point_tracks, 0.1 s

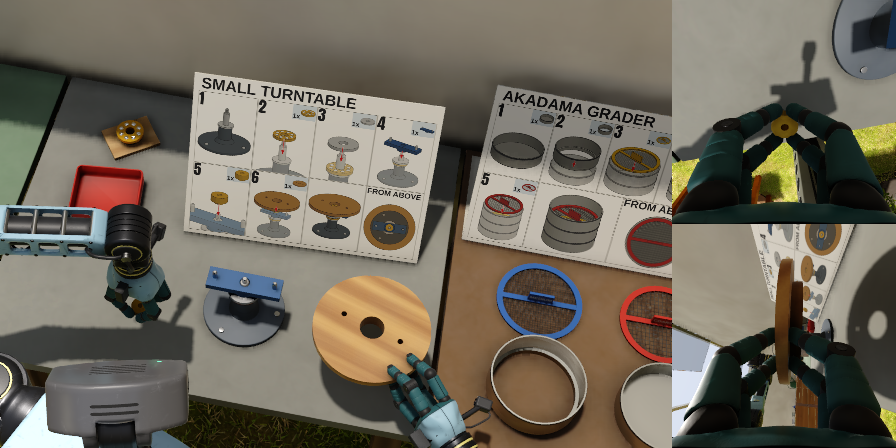R 104 229 1753, -55 -78 31, -14 45 88, 5, tips 18 -11 131, 19 10 130, -19 10 130, -19 -11 131. L -318 131 1816, -7 53 84, 92 37 -15, 3, tips 19 9 131, 19 -9 130, -19 -8 131, -19 10 131. Base. Camera 1717, 8 -53 -84
0: (445.7, 433.1, 1.715)
1: (402.9, 366.4, 1.742)
2: (399.9, 371.7, 1.764)
3: (0.018, -0.011, 0.131)
4: (0.019, 0.010, 0.130)
5: (-0.019, 0.010, 0.130)
6: (-0.019, -0.011, 0.131)
10: (133.0, 267.0, 1.715)
11: (145.0, 306.5, 1.814)
12: (132.7, 301.2, 1.818)
13: (0.019, 0.009, 0.131)
14: (0.019, -0.009, 0.130)
15: (-0.019, -0.008, 0.131)
16: (-0.019, 0.010, 0.131)
base: (0.000, 0.000, 0.000)

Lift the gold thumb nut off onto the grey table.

0: (445.9, 433.3, 1.716)
1: (403.1, 366.9, 1.743)
2: (400.5, 371.1, 1.761)
3: (0.019, 0.020, 0.111)
4: (0.019, -0.032, 0.095)
5: (-0.019, -0.033, 0.094)
6: (-0.019, 0.035, 0.079)
10: (133.5, 283.8, 1.758)
11: (142.3, 323.3, 1.855)
12: (135.5, 314.7, 1.862)
13: (0.018, 0.007, 0.130)
14: (0.019, -0.007, 0.130)
15: (-0.019, -0.004, 0.129)
16: (-0.019, 0.008, 0.130)
